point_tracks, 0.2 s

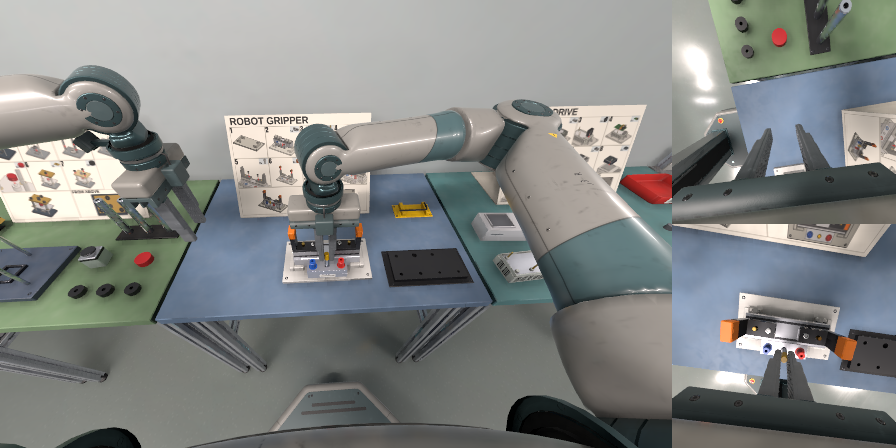R -22 71 526, 0 67 74, 100 -4 4, 12. L -315 6 496, 0 67 74, -3 -74 67, 43. Base. Camera 528, 0 -67 -74
0: (323.8, 217.8, 0.437)
1: (318.9, 253.4, 0.525)
2: (332.3, 252.9, 0.527)
10: (161.9, 182.1, 0.407)
11: (198.3, 215.6, 0.517)
12: (187.0, 237.0, 0.475)
base: (0.000, 0.000, 0.000)

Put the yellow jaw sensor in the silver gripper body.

0: (323.9, 219.4, 0.440)
1: (321.4, 254.4, 0.529)
2: (329.9, 254.0, 0.530)
10: (162.0, 182.0, 0.407)
11: (198.4, 215.6, 0.517)
12: (187.1, 237.0, 0.475)
